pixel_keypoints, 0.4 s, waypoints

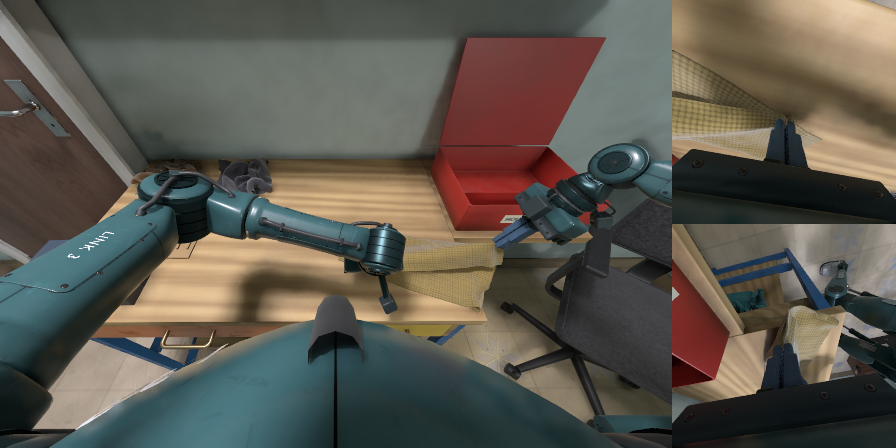R 357 37 512, -42 61 67, 2 75 -66, 2. L 71 98 565, 0 28 96, -100 1 -1, 2. Base. Head 0 49. Camera 1288, 0 -66 -75

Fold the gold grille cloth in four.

R712469500653520496656528504 L532547486522557489528557489 B500500500 E504497
